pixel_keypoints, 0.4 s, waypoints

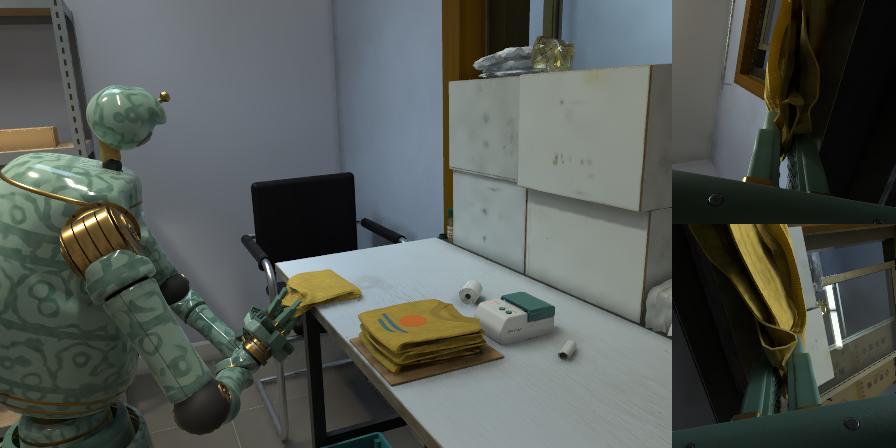R -85 195 1257, 67 -67 32, -55 -74 -39, 7. L -125 179 1373, 53 -83 -16, 80 43 41, 7. Base. Camera 1228, -6 -97 -24

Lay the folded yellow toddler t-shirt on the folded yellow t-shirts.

R422671494464625496459615499 L417647489451601496446594498 B500500500
